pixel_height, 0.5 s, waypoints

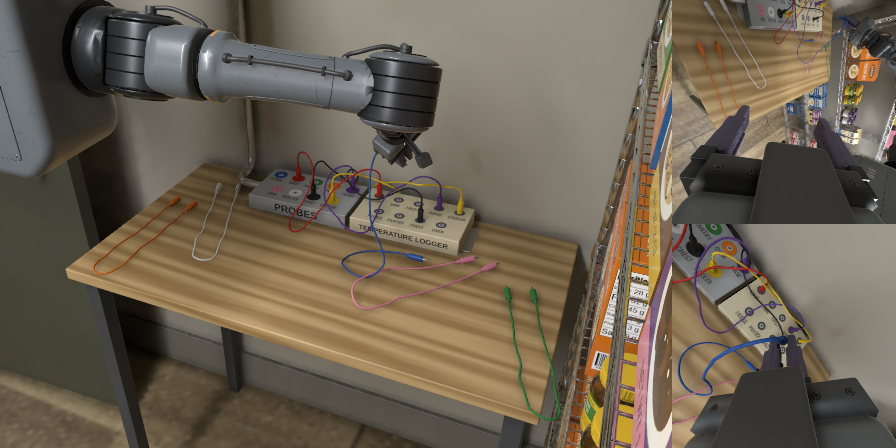R 137 623 1223, 19 77 61, 68 -55 48, 12. L -492 472 1290, 68 68 -26, 48 -69 -55, 94. Base. Camera 844, 0 54 84, 100 0 0

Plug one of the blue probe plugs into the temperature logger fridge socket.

R379171153502582562489 L098076373 B500500500
